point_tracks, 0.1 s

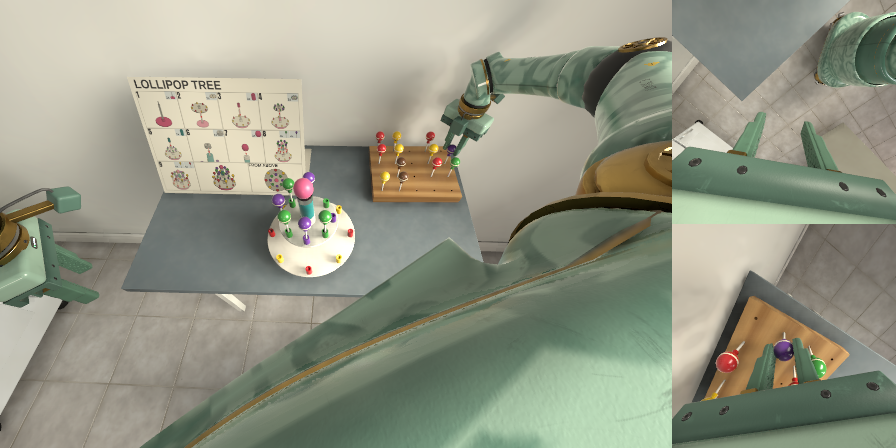R 333 -217 762, 0 51 86, 69 63 -37, 24. L -396 89 416, 0 50 86, 57 71 -42, 48. Base. Head -33 60. Camera 638, 0 -51 -86
0: (469.4, 110.5, 0.658)
1: (444.8, 143.1, 0.770)
2: (457.9, 151.1, 0.753)
10: (-1.9, 247.0, 0.313)
11: (86.0, 297.7, 0.402)
12: (78.5, 263.0, 0.431)
base: (0.000, 0.000, 0.000)
head: (-0.583, 1.040)

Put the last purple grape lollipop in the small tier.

0: (470.9, 107.7, 0.650)
1: (449.4, 143.1, 0.758)
2: (455.4, 146.8, 0.750)
10: (-2.0, 247.0, 0.313)
11: (86.0, 297.7, 0.402)
12: (78.5, 263.0, 0.431)
head: (-0.580, 1.041)
